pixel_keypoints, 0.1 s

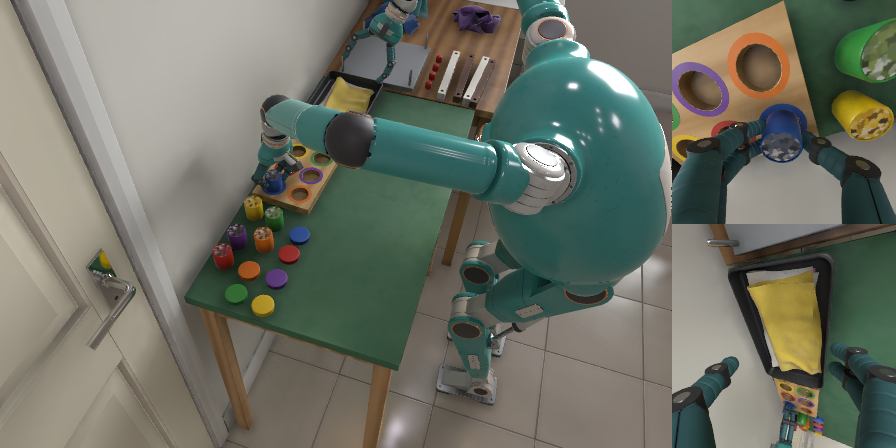R 79 -439 1525, -49 68 54, 82 58 1, 100, tips 0 -59 146, 12 58 147, -12 57 147. L -155 -111 1352, -15 53 84, -70 54 -46, 34, tips 0 25 145, 12 -27 146, -12 -25 146. Base. Camera 1009, 1 -65 -76

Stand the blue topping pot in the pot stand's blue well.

R551205500509242500546282500t500500500i500500500m500500500 L439385501430438504442426499t500484495i500513497m500512497 B500500500
